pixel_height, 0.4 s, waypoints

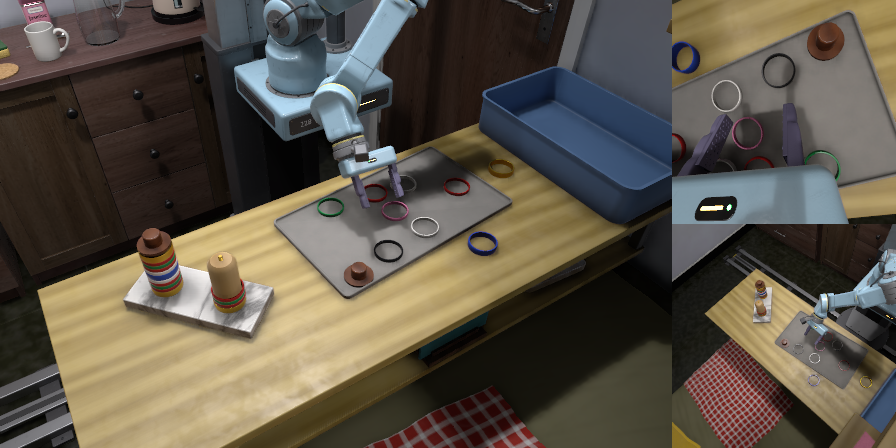R 48 694 816, 30 74 -61, -90 -1 -44, 62. Base. Camera 775, -1 68 74, 100 2 0

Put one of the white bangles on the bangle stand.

R398198067502494500500 B500500500
